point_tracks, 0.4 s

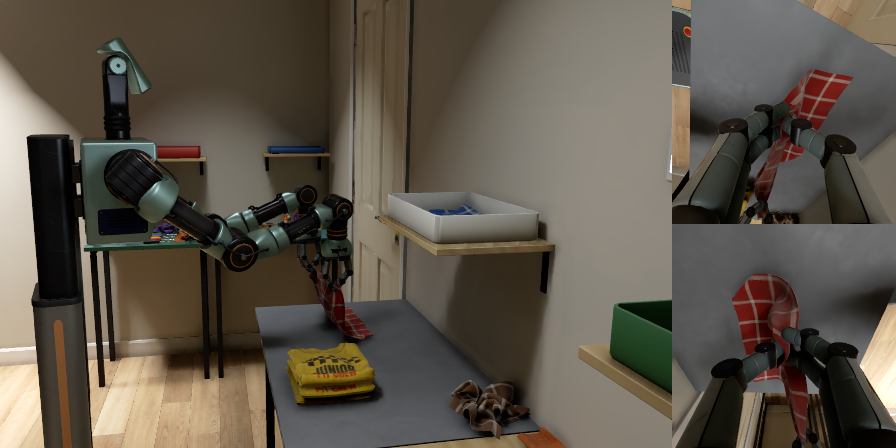R 2 178 1743, -1 95 30, -97 7 -24, 0, tips 0 -5 146, 12 6 146, -12 4 147. L -80 140 1941, 8 99 9, 86 -12 50, 0, tips 0 3 144, 12 -2 148, -12 -2 147. Base. Camera 1413, 1 -98 -18
0: (335.9, 245.2, 1.707)
1: (338.8, 283.6, 1.746)
2: (332.2, 284.2, 1.741)
3: (0.000, -0.005, 0.146)
4: (0.012, 0.006, 0.146)
5: (-0.012, 0.004, 0.147)
10: (307.3, 229.6, 1.930)
11: (313.3, 265.6, 1.946)
12: (307.9, 266.6, 1.936)
13: (0.000, 0.003, 0.144)
14: (0.012, -0.002, 0.148)
15: (-0.012, -0.002, 0.147)
base: (0.000, 0.000, 0.000)

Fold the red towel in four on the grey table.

0: (342.8, 244.3, 1.715)
1: (345.7, 282.4, 1.754)
2: (339.1, 283.1, 1.749)
3: (0.000, 0.020, 0.130)
4: (0.012, -0.011, 0.137)
5: (-0.012, -0.018, 0.136)
10: (313.8, 228.7, 1.939)
11: (319.8, 264.5, 1.955)
12: (314.5, 265.5, 1.945)
13: (0.000, -0.019, 0.130)
14: (0.012, 0.019, 0.135)
15: (-0.012, 0.019, 0.135)
base: (-0.022, 0.000, 0.000)
